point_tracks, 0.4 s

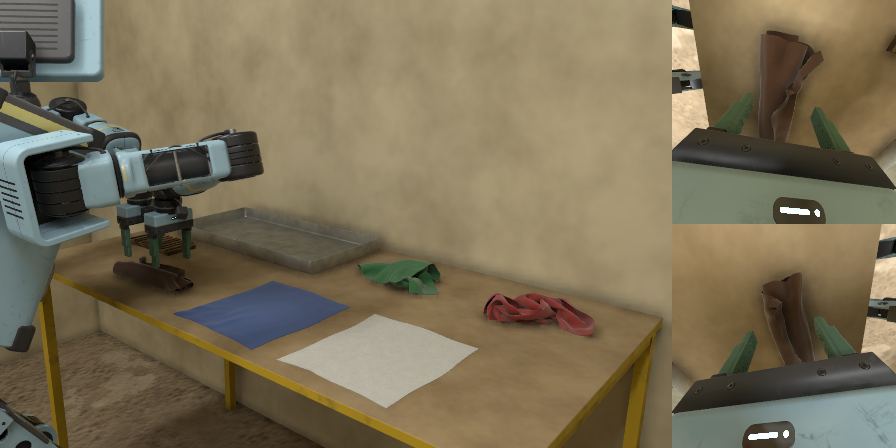R -410 84 1583, 0 97 26, -65 19 -73, 81. L -502 62 1655, 0 97 25, 65 -19 74, 81. Base. Camera 1366, 1 -97 -26
0: (167.4, 210.0, 1.552)
1: (187.2, 252.1, 1.620)
2: (153.2, 261.5, 1.546)
10: (139.1, 201.9, 1.624)
11: (159.0, 242.7, 1.692)
12: (125.4, 251.1, 1.618)
base: (0.000, 0.000, 0.000)

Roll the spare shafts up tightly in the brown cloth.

0: (167.4, 216.8, 1.556)
1: (186.0, 258.4, 1.624)
2: (154.4, 268.3, 1.549)
10: (137.9, 209.2, 1.624)
11: (156.8, 249.6, 1.692)
12: (125.3, 258.5, 1.617)
